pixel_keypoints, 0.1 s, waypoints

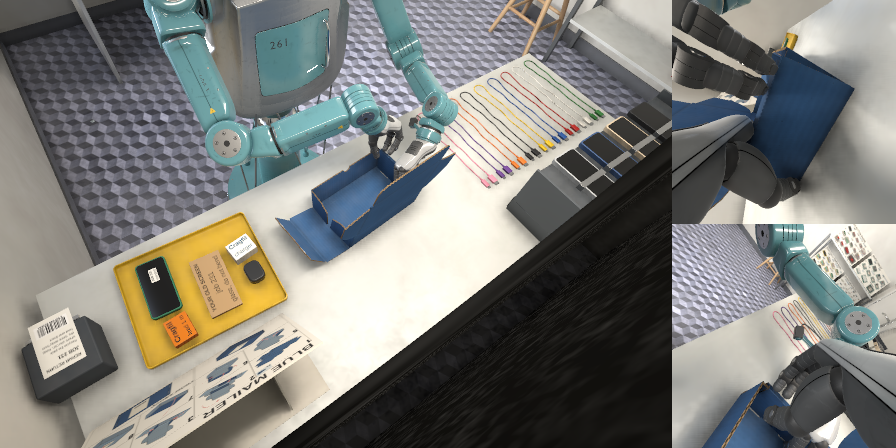R 120 -189 1040, 0 61 80, 78 -50 39, 21, tips 15 28 124, 21 63 125, 4 65 125. L 190 -88 1070, 7 84 53, 74 -41 54, 7, tips 14 -35 124, 21 -57 124, 4 -57 126. Base. Camera 890, 6 -49 -87

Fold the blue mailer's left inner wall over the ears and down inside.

R549328467528396464557379477t500476500i499528500m500522500 L572385497572447497567450501t502498500i500500501m501503499 B500500500
